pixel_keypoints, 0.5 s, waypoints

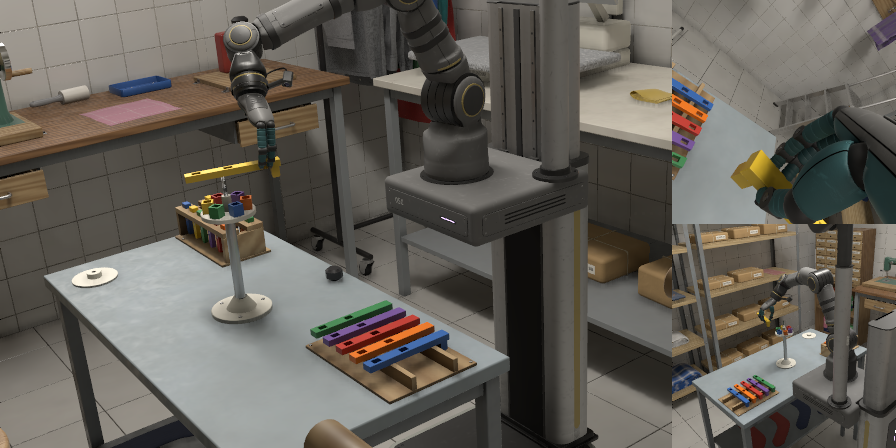R -122 -110 1595, 3 96 29, 23 27 -93, 15, tips 13 25 104, 18 52 105, 3 53 105. Base. Camera 775, -9 -93 -35

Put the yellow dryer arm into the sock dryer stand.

R364296547369393542368397551t502516495i499490497m500494498 B500500500
